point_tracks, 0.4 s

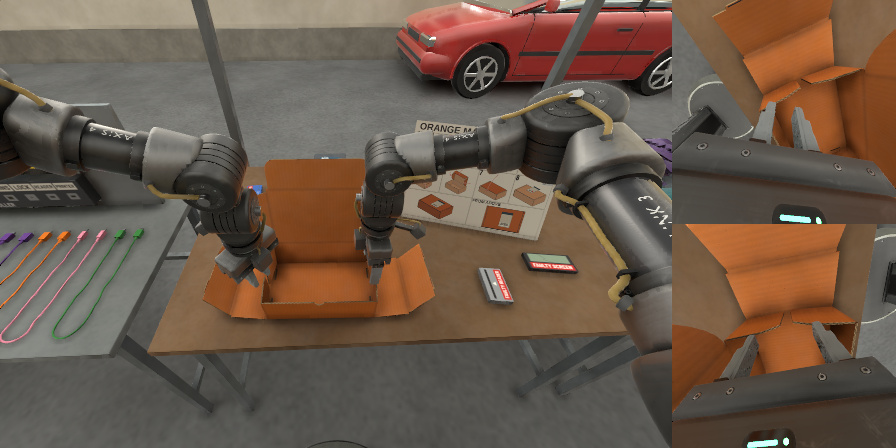R 85 98 656, 0 70 71, 8 71 -70, 76. L -166 112 590, -1 64 77, 55 -64 53, 24. Base. Camera 619, 0 -72 -70
0: (375.6, 229.5, 0.571)
1: (367.0, 248.2, 0.690)
2: (374.0, 280.6, 0.623)
10: (244.6, 242.4, 0.497)
11: (265.4, 267.2, 0.602)
12: (251.0, 282.3, 0.578)
base: (0.000, 0.000, 0.000)

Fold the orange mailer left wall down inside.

0: (375.6, 231.7, 0.581)
1: (367.0, 250.7, 0.700)
2: (374.1, 282.7, 0.631)
10: (200.4, 237.4, 0.507)
11: (228.3, 261.5, 0.613)
12: (208.2, 269.6, 0.599)
